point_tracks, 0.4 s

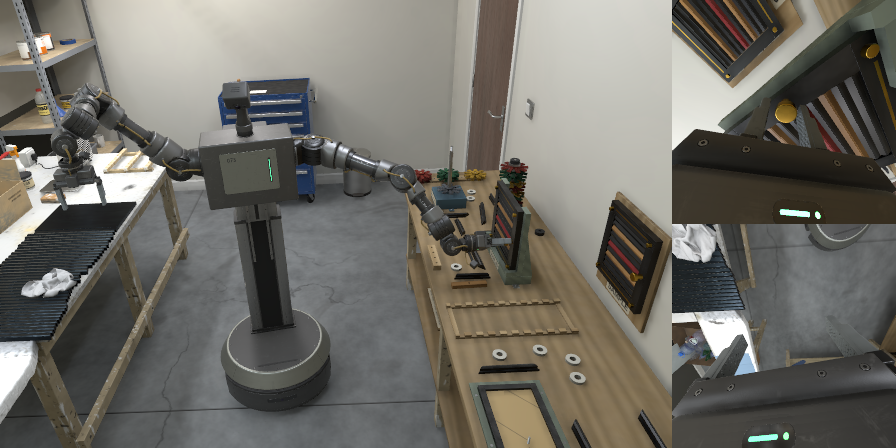R -818 -67 1660, 5 87 50, 98 -13 13, 110. L 640 68 1924, 100 -5 -1, 2 17 99, 37. Base. Camera 2001, -5 -87 -49
0: (72.1, 168.5, 1.601)
1: (62.3, 205.0, 1.651)
2: (104.2, 199.9, 1.669)
10: (473.0, 242.4, 1.926)
11: (502.7, 242.0, 1.952)
12: (507.3, 240.0, 1.896)
base: (0.000, 0.000, 0.000)

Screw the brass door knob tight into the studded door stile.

0: (72.2, 168.3, 1.601)
1: (62.3, 204.9, 1.651)
2: (104.2, 199.8, 1.669)
10: (472.8, 242.5, 1.927)
11: (503.8, 247.2, 1.940)
12: (505.8, 234.7, 1.909)
